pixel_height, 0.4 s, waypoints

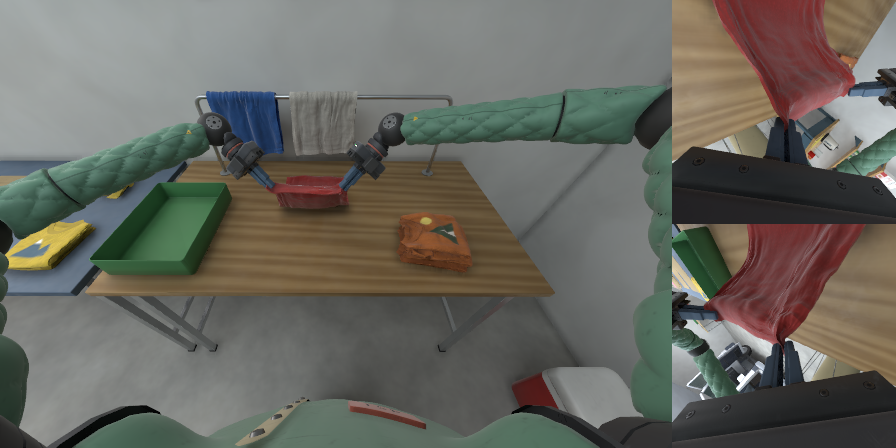R 27 415 555, -66 67 -35, 71 70 1, 5. L -202 414 555, 66 67 -34, 71 -71 0, 3. Base. Head 0 46. Camera 609, 0 73 69, 100 0 0

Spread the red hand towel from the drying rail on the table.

R344210137500500500499 L269210139500500500501 B500500500
